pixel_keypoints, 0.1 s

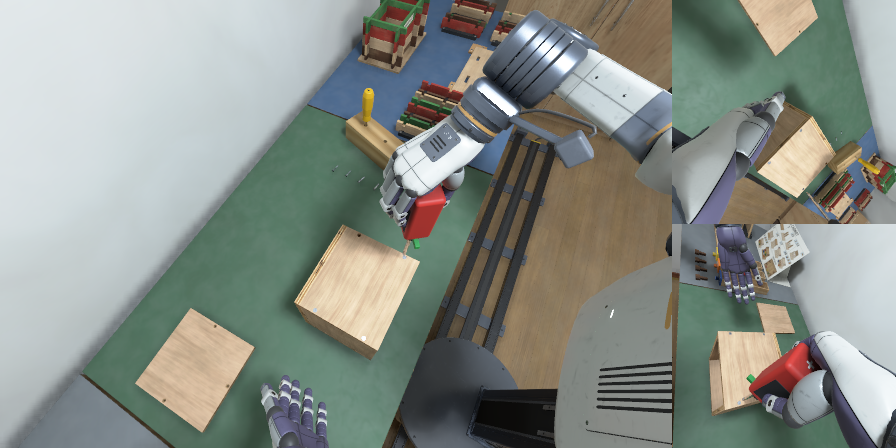R 124 -20 473, 5 52 85, -93 34 -16, 35, tips 22 23 124, 20 75 126, 3 71 125, -12 65 122, -28 67 110. L -29 200 443, 31 -76 56, 39 -44 -81, 28, tips 55 -104 75, 26 -140 101, 5 -153 102, -18 -145 98, -40 -123 85. Base. Camera 773, -3 -47 -88

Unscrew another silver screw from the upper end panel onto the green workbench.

R601395504594473500571486506t499538484i499473492m501487495r500500500l500500500 L444859500485709495472713504t500500500i501497496m500500500 B500500500
